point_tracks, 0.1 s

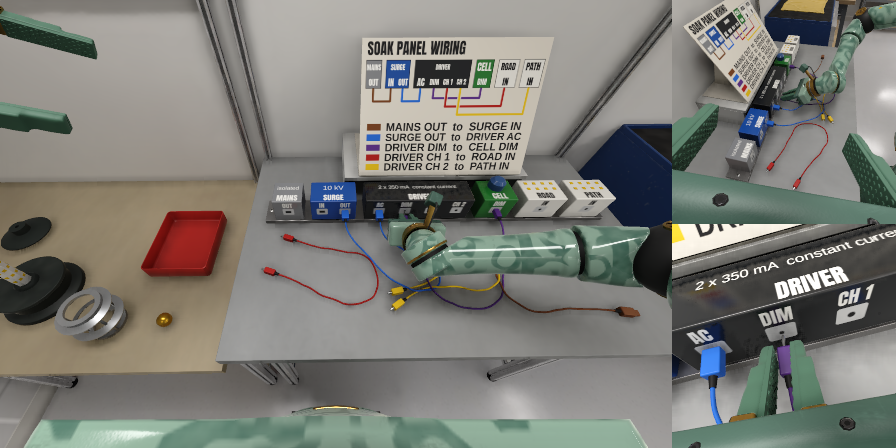R 173 -13 660, 6 -33 94, 100 3 -5, 13. L -287 -154 288, 89 6 45, 16 89 -42, 110. Base. Head 0 52. Camera 564, 0 -62 -79
0: (416.5, 236.1, 0.547)
1: (398.7, 217.7, 0.661)
2: (412.1, 218.0, 0.660)
10: (-117.1, 38.4, 0.234)
11: (49.8, 124.2, 0.261)
12: (82.1, 42.8, 0.316)
base: (0.000, 0.000, 0.000)
head: (-0.001, 0.908)

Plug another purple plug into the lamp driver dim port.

0: (415.5, 230.9, 0.556)
1: (400.8, 212.7, 0.669)
2: (409.0, 212.9, 0.668)
10: (-113.5, 38.4, 0.236)
11: (51.7, 123.6, 0.262)
12: (83.7, 42.9, 0.318)
